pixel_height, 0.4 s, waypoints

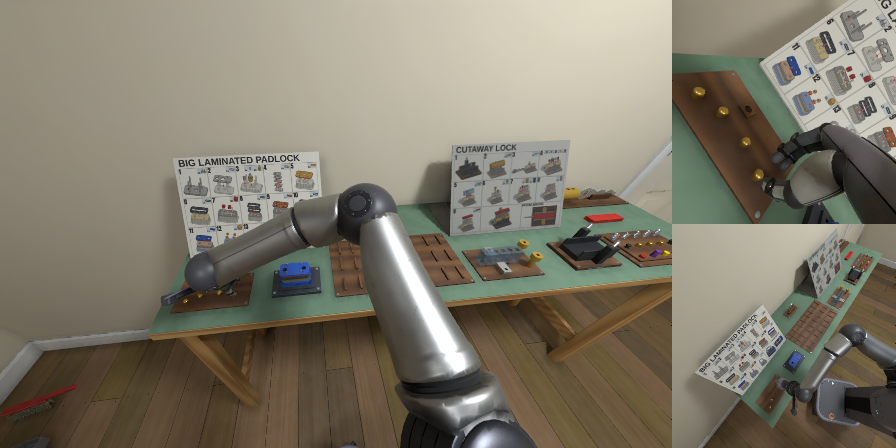R -265 499 343, 0 100 0, -28 0 96, 17, tips 13 25 104, 20 55 105, 5 55 105, -8 34 55. Base. Head -32 40. Camera 543, 0 64 77, 100 0 0

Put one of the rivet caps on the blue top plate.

R230288038500499500501t500499500i500501500m500500500r500500501 B500500500 E501500
